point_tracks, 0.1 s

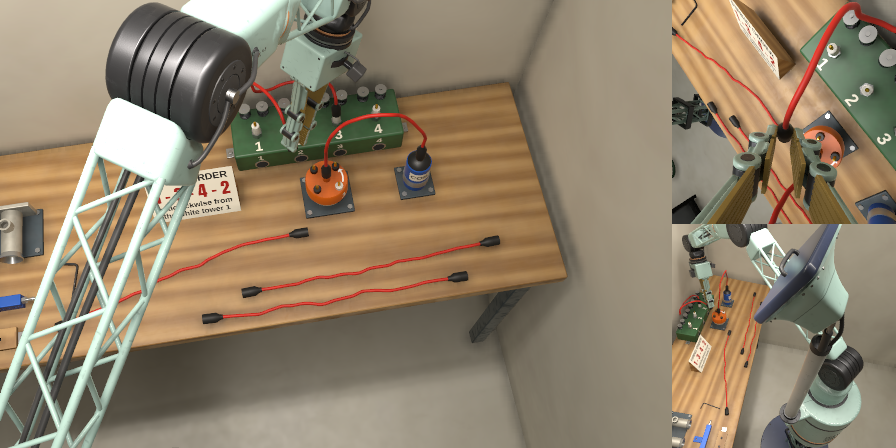R -78 -173 1368, -26 64 73, 58 -50 64, 19. Base. Camera 1438, 0 -37 -93
0: (309.4, 86.8, 1.281)
1: (288.9, 138.8, 1.356)
2: (301.2, 130.4, 1.381)
base: (0.000, 0.000, 0.000)

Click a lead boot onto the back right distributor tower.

0: (333.9, 76.9, 1.280)
1: (313.5, 125.6, 1.363)
2: (317.7, 120.0, 1.376)
